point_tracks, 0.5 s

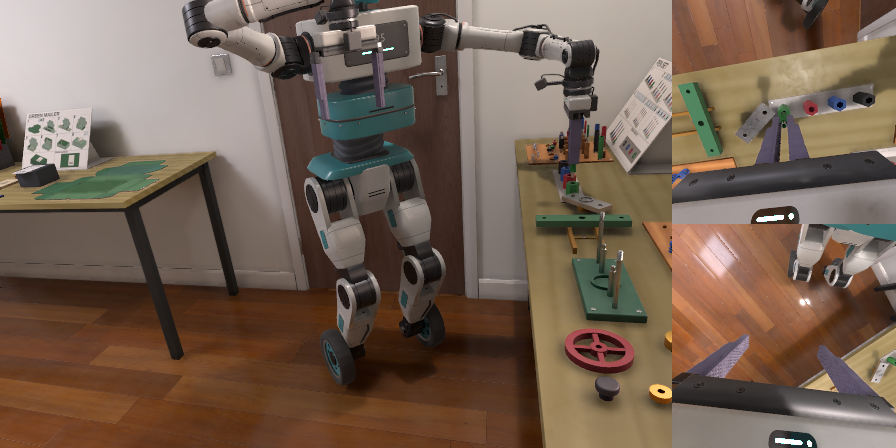R 39 -261 1093, 13 91 39, 90 -27 34, 128. L 619 -172 1270, 13 91 38, 31 -41 86, 12. Base. Camera 1264, -13 -91 -39
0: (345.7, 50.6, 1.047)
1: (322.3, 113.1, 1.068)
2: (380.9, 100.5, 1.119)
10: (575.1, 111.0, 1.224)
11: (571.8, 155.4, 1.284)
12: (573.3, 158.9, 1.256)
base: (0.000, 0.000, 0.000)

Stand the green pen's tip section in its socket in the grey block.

0: (345.7, 50.5, 1.047)
1: (322.3, 113.1, 1.068)
2: (380.9, 100.5, 1.119)
10: (574.9, 114.1, 1.227)
11: (571.8, 158.8, 1.283)
12: (572.8, 161.1, 1.265)
